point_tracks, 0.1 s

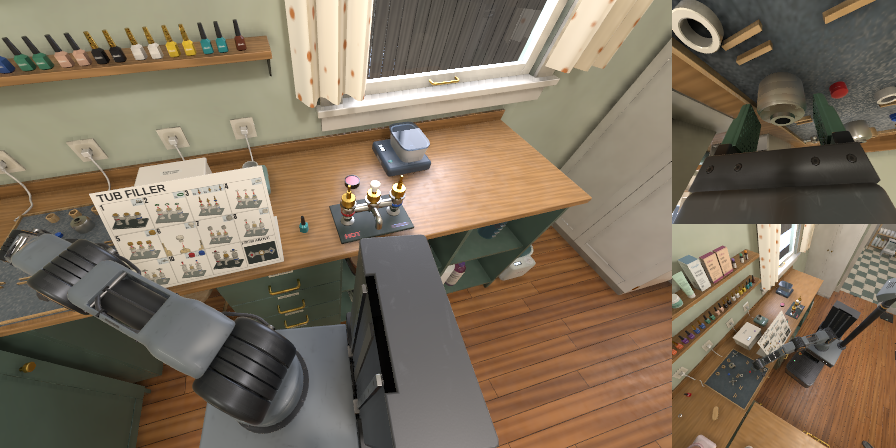R -711 114 793, -1 31 95, -100 2 -1, 66. Base. Head -95 52. Camera 739, 0 -62 -79
0: (54.1, 253.1, 0.679)
1: (108.9, 261.2, 0.794)
2: (79.4, 261.8, 0.792)
base: (0.000, 0.000, 0.000)
head: (-1.657, 0.906)

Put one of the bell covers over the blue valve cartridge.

0: (54.3, 253.1, 0.679)
1: (102.2, 261.4, 0.793)
2: (86.5, 261.7, 0.793)
head: (-1.654, 0.907)
